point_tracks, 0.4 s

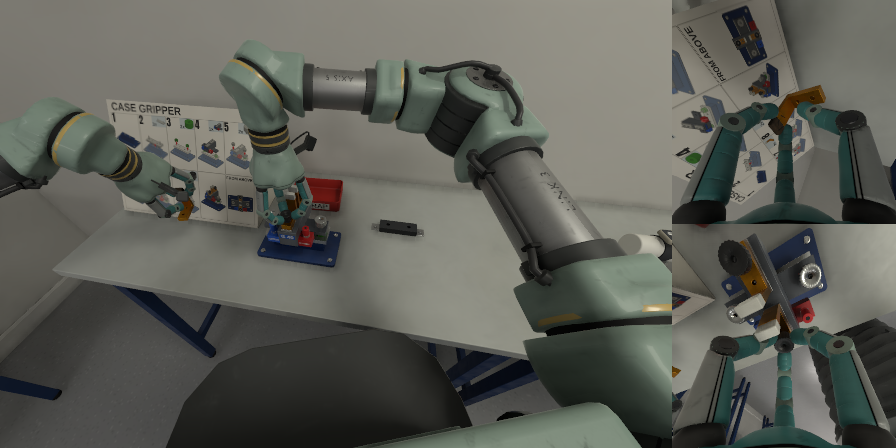R -102 -22 493, 0 69 72, 40 66 -63, 19, tips 0 -17 145, 16 8 146, -15 9 145. L -357 -66 553, -3 21 98, 5 98 -20, 24, tips 0 26 147, 16 -7 148, -16 -7 148. Base. Camera 504, 0 -69 -72
0: (273.9, 160.2, 0.406)
1: (282.2, 206.1, 0.506)
2: (287.5, 218.3, 0.481)
3: (0.000, -0.017, 0.145)
4: (0.016, 0.008, 0.146)
5: (-0.015, 0.009, 0.145)
10: (137.6, 172.4, 0.436)
11: (177.2, 203.4, 0.549)
12: (178.8, 184.8, 0.558)
13: (0.000, 0.026, 0.147)
14: (0.016, -0.007, 0.148)
15: (-0.016, -0.007, 0.148)
base: (0.000, 0.000, 0.000)

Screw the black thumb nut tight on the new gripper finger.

0: (274.1, 160.4, 0.406)
1: (276.7, 208.0, 0.502)
2: (292.9, 216.0, 0.486)
3: (0.000, -0.019, 0.145)
4: (0.017, 0.009, 0.146)
5: (-0.016, 0.011, 0.146)
10: (137.6, 172.4, 0.436)
11: (177.4, 200.3, 0.550)
12: (178.5, 187.8, 0.556)
14: (0.008, -0.006, 0.145)
15: (-0.008, -0.006, 0.145)
